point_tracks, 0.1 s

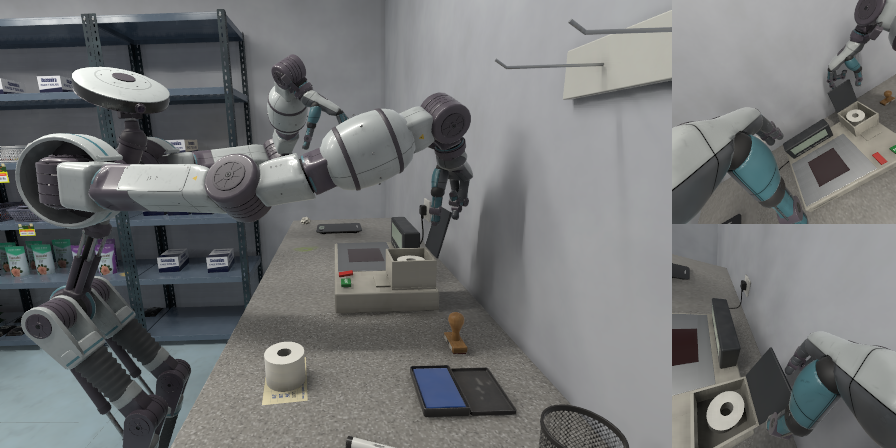R 270 -23 871, -6 96 26, 71 -14 69, 49, tips 22 11 153, 21 106 155, 9 54 92. L -25 -257 1139, 3 98 22, -100 3 0, 119, tips 21 14 152, 30 -130 154, 6 -130 154. Camera 419, -3 -98 -22
0: (452.7, 164.3, 0.839)
1: (438.0, 215.3, 0.847)
2: (452.1, 211.9, 0.894)
3: (0.022, 0.011, 0.153)
4: (0.021, 0.106, 0.155)
5: (0.009, 0.054, 0.092)
10: (325.8, 103.3, 1.113)
11: (305.5, 143.3, 1.139)
12: (348.9, 141.9, 1.138)
13: (0.021, 0.014, 0.152)
14: (0.030, -0.130, 0.154)
15: (0.006, -0.130, 0.154)

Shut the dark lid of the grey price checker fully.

0: (450.1, 164.4, 0.838)
1: (435.3, 215.6, 0.845)
2: (449.6, 212.1, 0.893)
3: (0.022, 0.010, 0.153)
10: (325.9, 103.4, 1.112)
11: (305.6, 143.4, 1.138)
12: (349.0, 142.0, 1.138)
